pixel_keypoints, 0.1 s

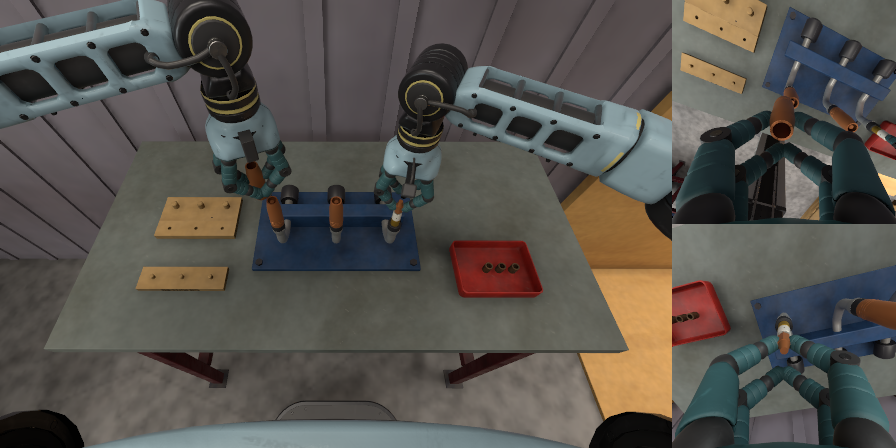R 115 -47 568, 0 55 84, -98 -18 12, 5, tips 18 -10 130, 19 11 130, -19 4 128, -19 -6 128. L -115 -61 480, 0 55 84, 92 -32 21, 16, tips 18 15 130, 19 -17 131, -19 -5 127, -19 5 127. Base. Head 0 57. Camera 632, 0 -55 -84

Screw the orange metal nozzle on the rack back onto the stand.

R577382498568458500557457496t500499500i500501500m500501500r500499500 L402339499429435496415441503t500471484i501546465m500531475r500470475 B500500500
